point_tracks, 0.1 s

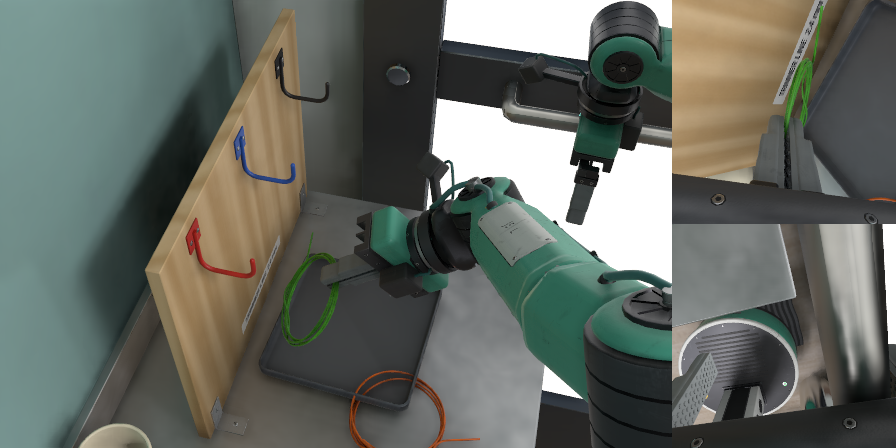R 311 -54 1024, 2 66 75, 33 -72 62, 110. L -1 60 932, -77 30 56, 63 48 61, 2. Camera 1728, -2 -65 -76
0: (603.8, 106.9, 0.934)
1: (574.5, 216.5, 0.984)
2: (588.9, 145.9, 1.064)
10: (420.7, 245.9, 0.865)
11: (339.7, 279.3, 0.939)
12: (327.7, 270.9, 0.925)

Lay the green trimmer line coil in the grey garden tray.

10: (422.5, 253.7, 0.876)
11: (342.4, 286.5, 0.950)
12: (331.5, 279.0, 0.938)
